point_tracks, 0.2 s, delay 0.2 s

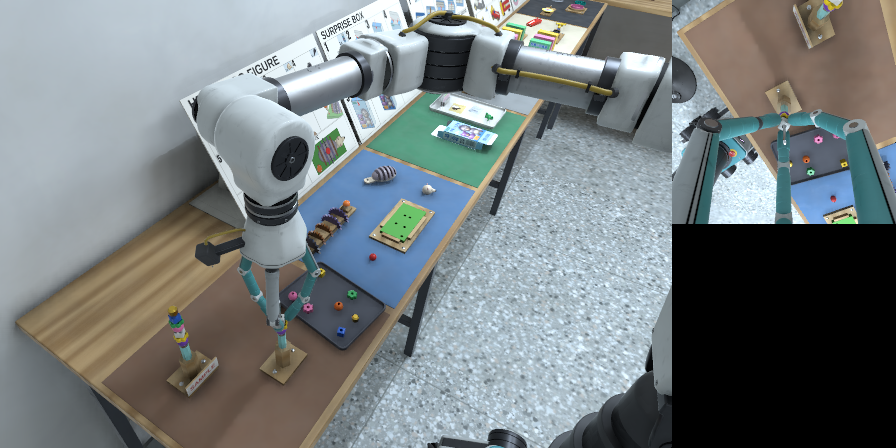R -81 134 666, -4 74 67, 0 -67 74, 10, tips 0 -10 199, 10 7 199, -11 6 199. Camera 671, 4 -74 -67
0: (274.5, 258.8, 0.586)
1: (277.6, 325.4, 0.655)
2: (279.4, 307.9, 0.678)
3: (0.000, -0.010, 0.199)
4: (0.010, 0.007, 0.199)
5: (-0.011, 0.006, 0.199)

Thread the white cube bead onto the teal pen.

0: (274.7, 260.2, 0.588)
1: (278.0, 323.3, 0.661)
2: (279.2, 311.9, 0.675)
3: (0.000, -0.009, 0.199)
4: (0.007, 0.005, 0.198)
5: (-0.006, 0.006, 0.198)
